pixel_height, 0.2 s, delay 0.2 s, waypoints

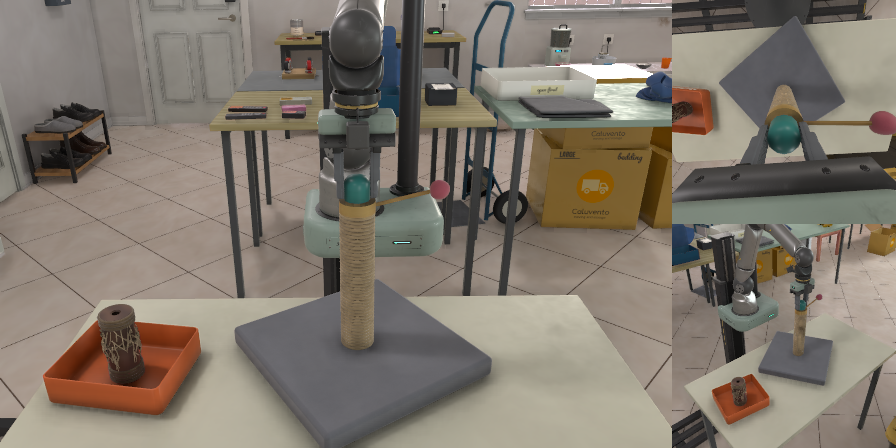R 27 321 846, 0 100 0, 100 0 2, 40. Base. Camera 641, -1 41 91, 100 2 0

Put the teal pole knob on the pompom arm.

R356190316500503500490 B500500500
